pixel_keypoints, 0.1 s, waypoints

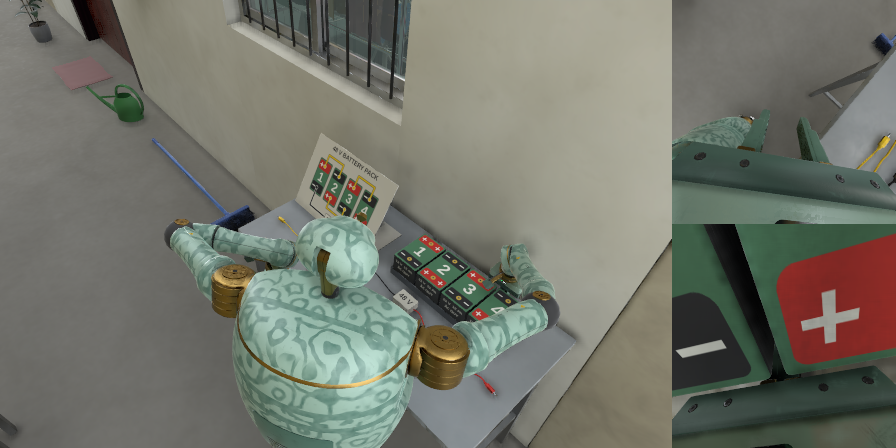R 546 237 1519, 10 67 74, -62 -54 57, 0. L -222 194 1458, -36 54 76, 36 -67 65, 39. Base. Camera 1265, -3 -71 -70

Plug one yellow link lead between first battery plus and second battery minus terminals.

R671574500667609500662604500 L439564500 B500500500
